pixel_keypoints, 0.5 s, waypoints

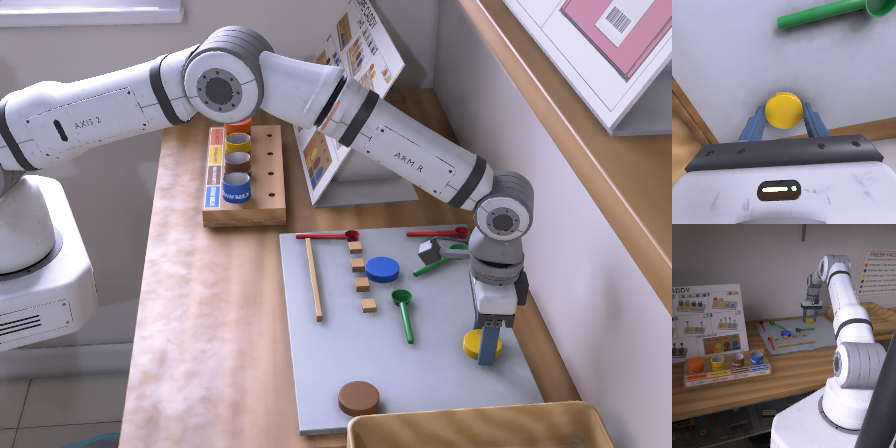R 205 163 1179, -2 83 56, 3 -56 83, 51. Camera 1626, 1 -83 -55

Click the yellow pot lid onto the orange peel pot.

R630509514623636517619594509
